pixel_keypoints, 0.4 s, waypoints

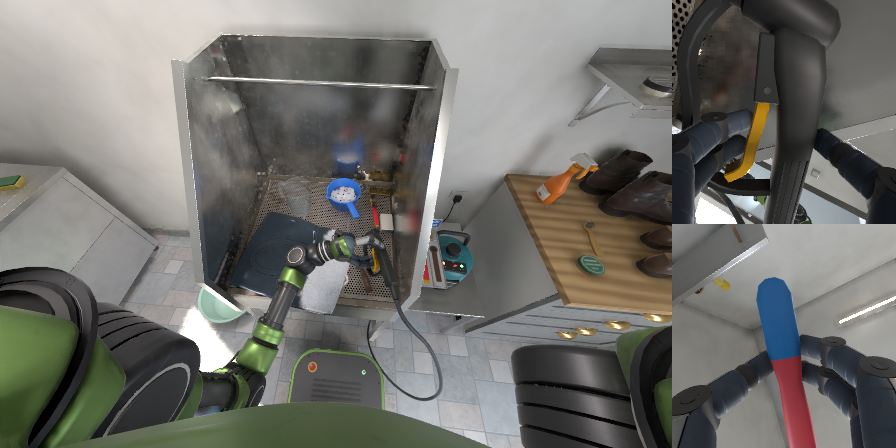R 682 409 581, 16 -94 -30, -94 -5 -35, 13, tips 0 -14 144, 12 17 146, -12 15 146. L 127 89 699, 95 13 28, 29 -73 -62, 46, tips 0 30 144, 12 -31 146, -12 -36 146. Base. Head 5 55. Camera 1650, 0 -57 -82

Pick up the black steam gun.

R738781500762733496758734504t500516492i500483493m500486494 L500556462541552470534567458t500474492i500525493m500522494 B500500500 E499500
